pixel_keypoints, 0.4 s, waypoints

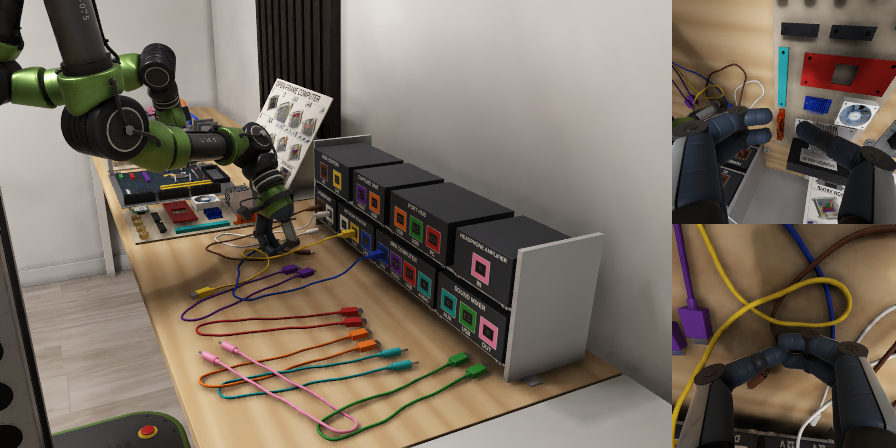R -123 64 1292, 2 93 38, -72 -25 65, 0, tips 0 -6 129, 12 3 131, -12 4 131. L -337 -130 1402, 28 94 21, -36 -10 93, 23, tips 0 21 129, 12 -19 130, -12 -19 131. Base. Camera 1305, 0 -93 -36

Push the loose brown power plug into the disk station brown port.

R438465500449549495435541505t500487500i500515499m500515499 L335338500352414503354415498t500500500i500499500m500500500 B500500500
